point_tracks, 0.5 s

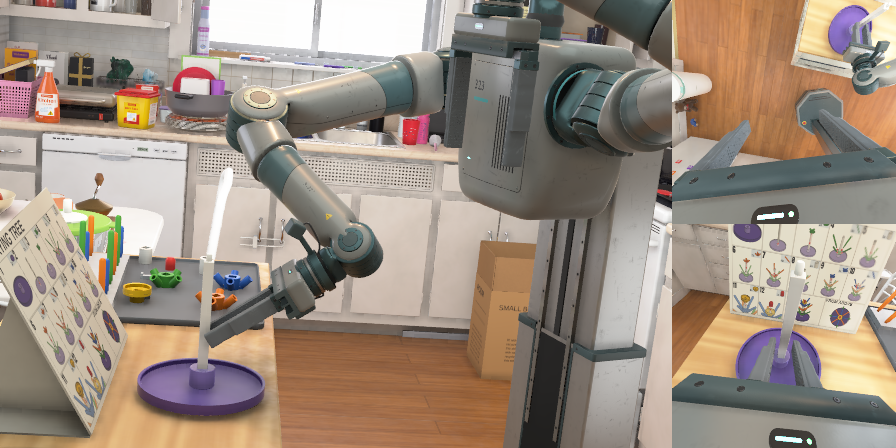R -190 171 1613, -86 51 3, -10 -23 97, 30. L 187 -98 1323, -9 97 22, -42 -23 88, 128. Camera 1519, 9 -97 -22
0: (279.6, 293.7, 1.610)
1: (213.3, 337.8, 1.589)
2: (213.6, 327.3, 1.637)
10: (491.8, 51.9, 1.297)
11: (450.9, 137.0, 1.388)
12: (513.6, 156.6, 1.258)

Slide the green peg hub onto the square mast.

0: (297.5, 268.7, 1.655)
1: (236.1, 315.3, 1.634)
2: (234.7, 305.1, 1.682)
10: (492.3, 52.0, 1.297)
11: (451.3, 137.1, 1.388)
12: (514.1, 156.6, 1.258)
